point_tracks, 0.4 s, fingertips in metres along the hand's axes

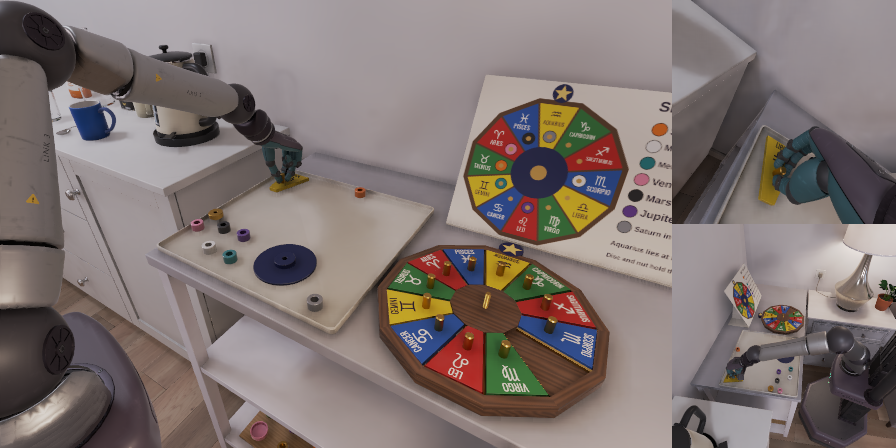R -131 -117 966, 3 84 55, 64 -44 64, 4, tips 15 36 124, 23 58 125, 6 54 125, -10 40 62, -21 39 56. Base. Camera 462, -3 -84 -55
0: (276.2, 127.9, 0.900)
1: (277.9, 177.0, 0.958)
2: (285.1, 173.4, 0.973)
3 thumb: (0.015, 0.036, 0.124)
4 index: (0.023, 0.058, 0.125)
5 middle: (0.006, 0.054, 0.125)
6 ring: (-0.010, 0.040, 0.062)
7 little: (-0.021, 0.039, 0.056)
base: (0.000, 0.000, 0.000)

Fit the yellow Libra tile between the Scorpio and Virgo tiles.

0: (282.1, 107.3, 0.843)
1: (284.2, 160.3, 0.903)
2: (291.1, 157.6, 0.915)
3 thumb: (0.015, 0.040, 0.123)
4 index: (0.023, 0.056, 0.125)
5 middle: (0.007, 0.052, 0.124)
6 ring: (-0.010, 0.041, 0.061)
7 little: (-0.021, 0.040, 0.055)
